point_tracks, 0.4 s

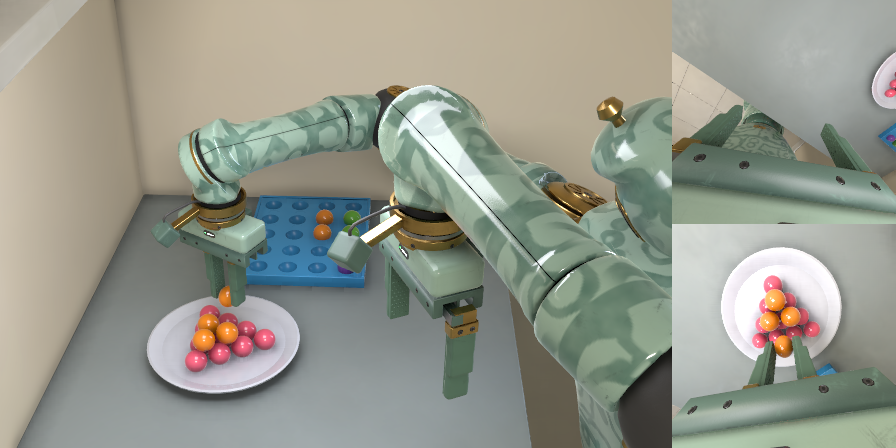R -146 91 1213, 1 84 54, -83 -29 47, 24. L 82 108 821, 2 85 53, -36 -49 79, 110. Base. Camera 813, -1 -85 -53
0: (219.8, 215.5, 1.148)
1: (239.6, 296.0, 1.202)
2: (214.4, 285.3, 1.223)
10: (429.4, 230.9, 0.757)
11: (394.9, 301.1, 0.873)
12: (457.2, 386.3, 0.770)
base: (0.000, 0.000, 0.000)

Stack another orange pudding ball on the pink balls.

0: (222.2, 235.8, 1.165)
1: (241.3, 314.1, 1.219)
2: (217.1, 303.5, 1.240)
10: (429.7, 230.8, 0.757)
11: (395.1, 301.0, 0.873)
12: (457.4, 386.2, 0.770)
